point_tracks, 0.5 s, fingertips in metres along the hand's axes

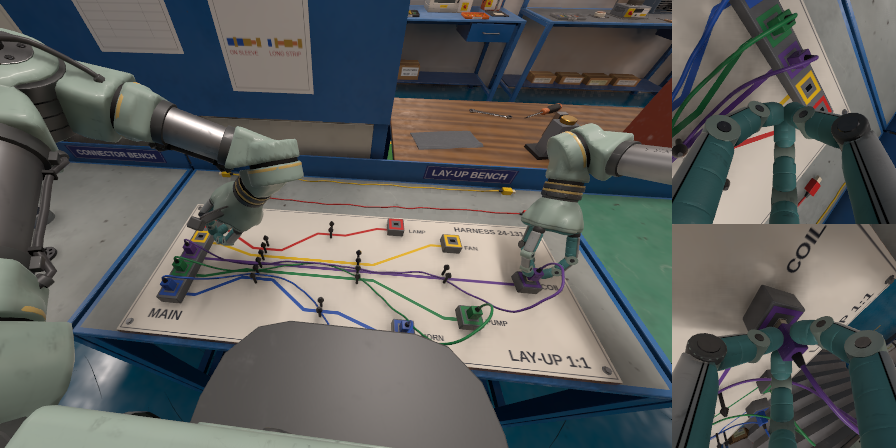R 406 95 523, -12 96 27, -4 26 -96, 10, tips 0 -9 143, 15 6 144, -13 5 144. L -244 16 529, -64 46 62, -76 -48 -43, 0, tips 0 8 147, 6 -4 147, -7 -3 147. Base. Camera 1341, 0 -66 -75
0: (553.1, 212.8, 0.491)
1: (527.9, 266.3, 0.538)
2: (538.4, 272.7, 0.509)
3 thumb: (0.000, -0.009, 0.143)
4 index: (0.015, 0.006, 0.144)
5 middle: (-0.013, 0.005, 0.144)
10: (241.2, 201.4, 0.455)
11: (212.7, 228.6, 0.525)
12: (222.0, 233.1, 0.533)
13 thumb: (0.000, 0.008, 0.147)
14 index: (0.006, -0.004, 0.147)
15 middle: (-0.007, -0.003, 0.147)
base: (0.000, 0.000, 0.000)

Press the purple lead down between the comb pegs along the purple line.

0: (552.1, 214.0, 0.494)
1: (528.8, 268.2, 0.536)
2: (535.7, 272.5, 0.516)
3 thumb: (0.000, -0.008, 0.143)
4 index: (-0.004, 0.001, 0.134)
5 middle: (0.005, 0.001, 0.134)
10: (241.4, 201.4, 0.455)
11: (212.8, 228.5, 0.525)
12: (222.1, 233.1, 0.534)
13 thumb: (0.000, 0.004, 0.145)
14 index: (0.001, -0.002, 0.144)
15 middle: (-0.002, 0.000, 0.144)
